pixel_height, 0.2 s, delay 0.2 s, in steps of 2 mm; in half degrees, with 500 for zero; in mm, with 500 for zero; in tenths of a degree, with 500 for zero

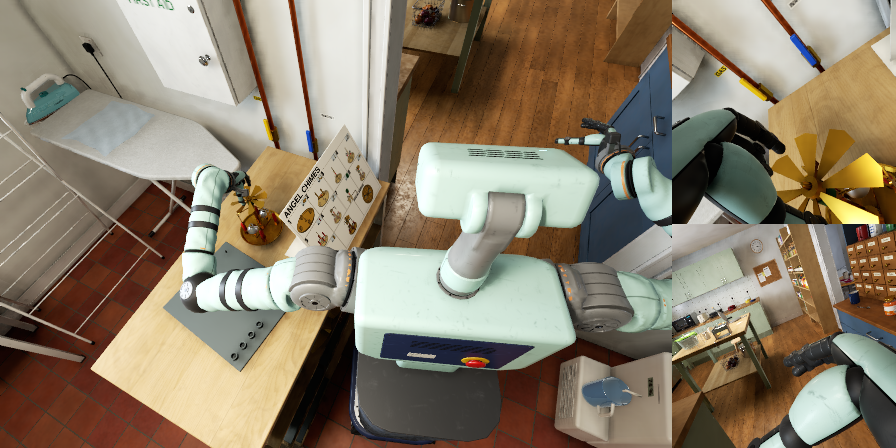R 535 570 617, -52 37 77, 82 -3 57, 81, tips 13 -10 103, 18 89 104, 3 90 105. L -337 800 657, 3 100 1, -8 1 -100, 43, tips 12 -1 104, 13 -78 105, 5 -36 62. Base. Camera 1871, -5 83 55, 100 6 0

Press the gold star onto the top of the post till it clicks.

R572131651 L245192536500500500524t500510500i506491500m499469540 B500500500
